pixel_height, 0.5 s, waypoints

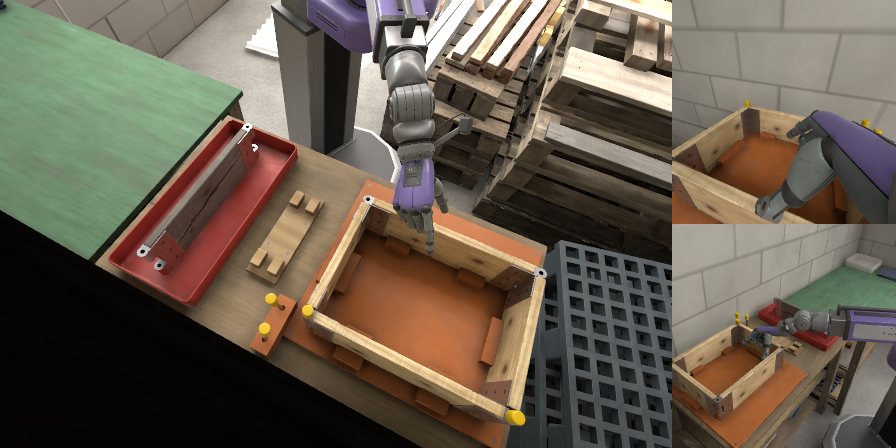R 211 565 293, 49 80 -36, -42 -15 -90, 60, tips 15 -7 122, 15 100 119, 6 36 87, -9 32 79, -19 32 72. Base. Camera 745, 3 88 47, 100 -3 0

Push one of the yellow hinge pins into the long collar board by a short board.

R394238178504541493474t500520500i500484503m500500500r500500501l501500499 B500500500
